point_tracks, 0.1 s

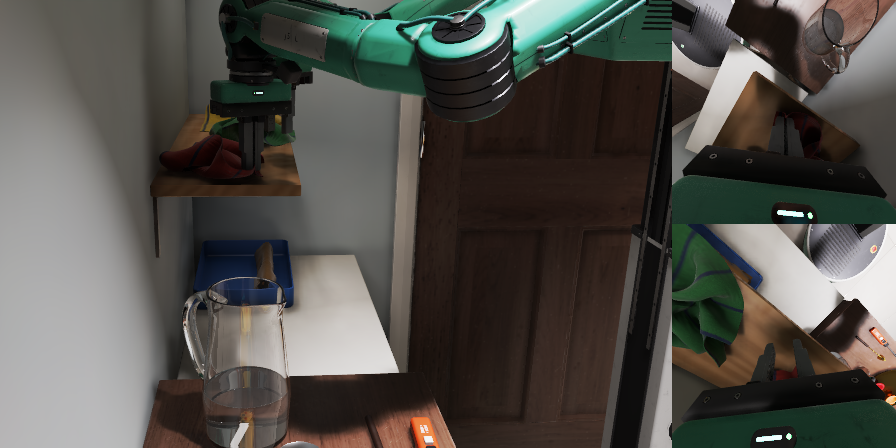R -99 -170 1266, -2 95 30, 83 18 -53, 27. L -128 -93 1108, -4 95 30, -86 12 -50, 2. Base. Camera 618, 2 -96 -30
0: (277.1, 52.6, 1.231)
1: (266.7, 122.5, 1.278)
2: (288.2, 125.5, 1.254)
10: (250.3, 80.5, 1.072)
11: (243.4, 161.8, 1.102)
12: (256.9, 160.6, 1.114)
base: (0.000, 0.000, 0.000)

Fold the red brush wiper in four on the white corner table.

0: (272.7, 53.2, 1.217)
1: (262.0, 123.8, 1.264)
2: (283.8, 126.9, 1.240)
10: (252.0, 74.1, 1.055)
11: (244.7, 156.8, 1.086)
12: (259.3, 155.9, 1.095)
